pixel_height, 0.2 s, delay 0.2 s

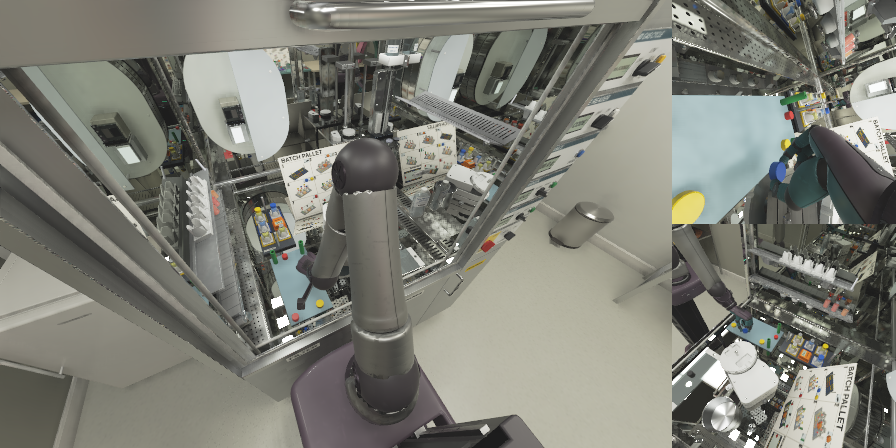R -82 725 450, 25 90 36, -82 0 57, 13, tips 16 26 124, 16 64 125, 6 44 68, -10 40 61, -21 40 54. Base. Camera 784, 0 72 70, 100 0 0

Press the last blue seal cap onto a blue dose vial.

R297250116500495499487t500508498i501492498m500500496r500500497l500501497 B500500500
